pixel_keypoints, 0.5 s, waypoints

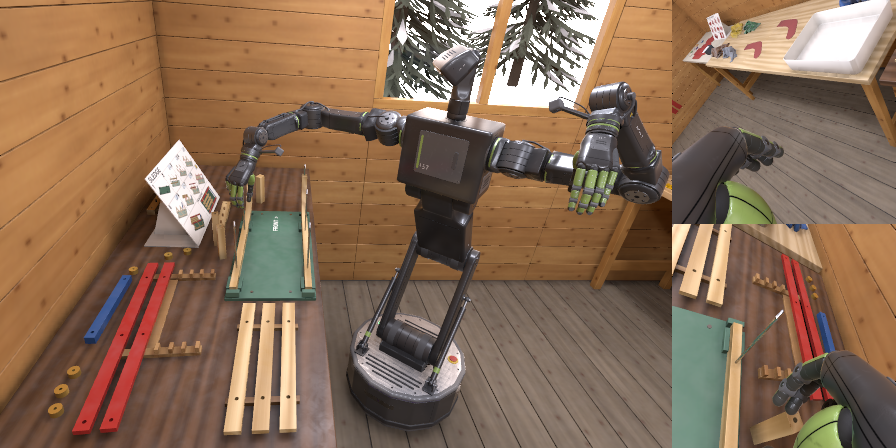R -309 -75 1379, -7 87 49, -38 43 -82, 36, tips 15 21 124, 23 72 125, 6 72 125, -10 40 66, -21 39 59. L 521 -60 896, -8 88 47, 42 -40 81, 96, tips 15 12 123, 21 -106 124, 4 -106 125, -13 -107 122, -28 -104 102. Base. Camera 831, 7 -87 -48

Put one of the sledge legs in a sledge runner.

R387429491396477483382481500t500500500i500500500m500500500r500500500l500500500 L755379500 B500500500
